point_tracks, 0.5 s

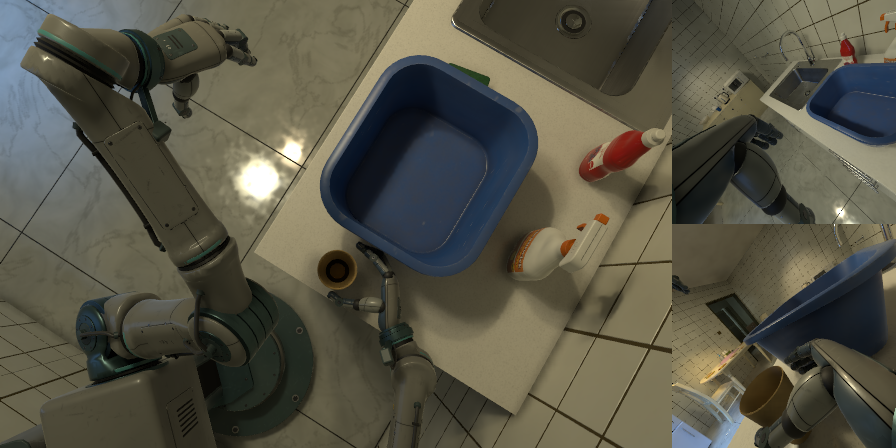R 23 90 953, -84 -43 32, 48 -87 9, 93, tips 15 -6 122, 21 101 120, 4 102 123, -12 103 120, -28 100 99. L -162 -192 681, 1 11 99, -74 66 -7, 93, tips 15 10 122, 21 -103 119, 4 -105 123, -13 -106 119, -28 -102 98. Camera 1033, -1 -12 -99
0: (402.8, 300.6, 0.914)
1: (332.8, 296.4, 0.947)
2: (361.2, 244.4, 0.958)
3: (0.015, -0.006, 0.122)
4: (0.021, 0.101, 0.120)
5: (0.004, 0.102, 0.123)
6: (-0.012, 0.103, 0.120)
7: (-0.028, 0.100, 0.099)
10: (190.8, 40.5, 0.562)
11: (184.9, 109.3, 0.677)
12: (248.0, 56.0, 0.685)
13: (0.015, 0.010, 0.122)
14: (0.021, -0.103, 0.119)
15: (0.004, -0.105, 0.123)
16: (-0.013, -0.106, 0.119)
17: (-0.028, -0.102, 0.098)

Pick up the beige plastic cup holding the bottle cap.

0: (391.8, 294.4, 0.921)
1: (322.6, 290.3, 0.954)
2: (351.1, 238.7, 0.964)
3: (0.015, -0.008, 0.122)
4: (0.021, 0.101, 0.119)
5: (0.004, 0.102, 0.122)
6: (-0.013, 0.102, 0.119)
10: (190.8, 40.5, 0.562)
11: (185.0, 109.3, 0.677)
12: (248.1, 56.0, 0.685)
